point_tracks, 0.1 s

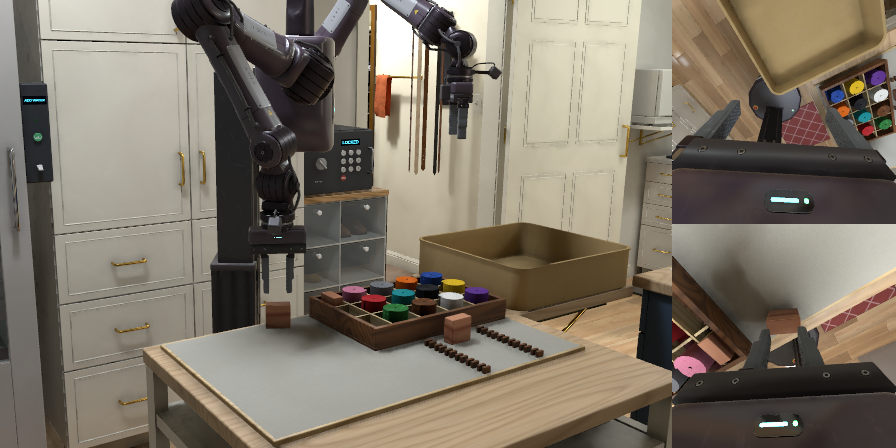R -117 125 1474, -1 98 21, -99 1 -11, 34. L 298 -227 1811, -1 98 21, 2 21 -98, 110. Base. Camera 523, 1 -98 -21
0: (276.4, 227.0, 1.449)
1: (290.2, 285.2, 1.477)
2: (263.2, 285.7, 1.471)
10: (458.6, 81.2, 1.785)
11: (461.1, 133.3, 1.747)
12: (451.7, 128.6, 1.874)
base: (0.000, 0.000, 0.000)

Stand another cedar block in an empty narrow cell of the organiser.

0: (276.2, 226.8, 1.449)
1: (297.4, 284.8, 1.479)
2: (255.4, 285.7, 1.469)
10: (458.6, 81.4, 1.785)
11: (461.2, 133.4, 1.747)
12: (451.7, 128.8, 1.874)
